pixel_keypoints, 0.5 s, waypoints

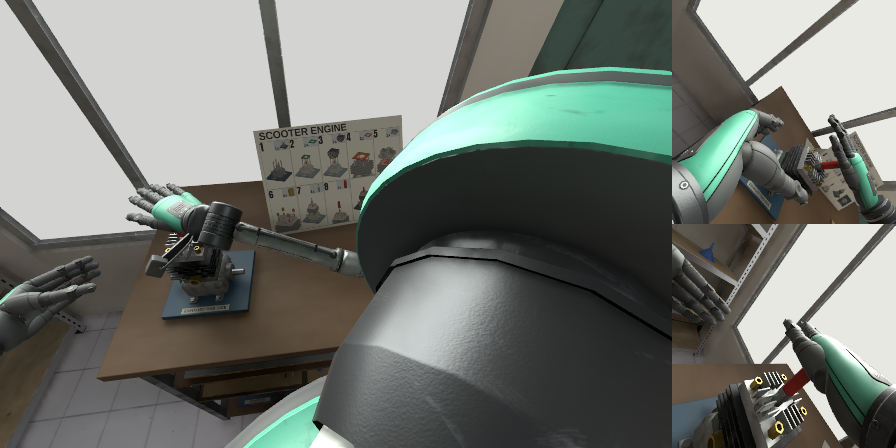R -345 18 593, -40 39 83, -73 -69 -2, 29, tips 55 104 74, 27 143 97, 4 153 101, -17 145 97, -40 122 86. L -445 91 496, 75 -40 53, 65 26 -72, 96, tips 15 12 123, 21 -106 124, 4 -106 125, -13 -107 122, -28 -104 102. Base. Head -54 48. Camera 644, 0 -67 -74

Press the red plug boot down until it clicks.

R337481520350530516331503515t499500500i501501500m499500500r500500500l500500500 L159632499252595500252557500 B500500500 E501500
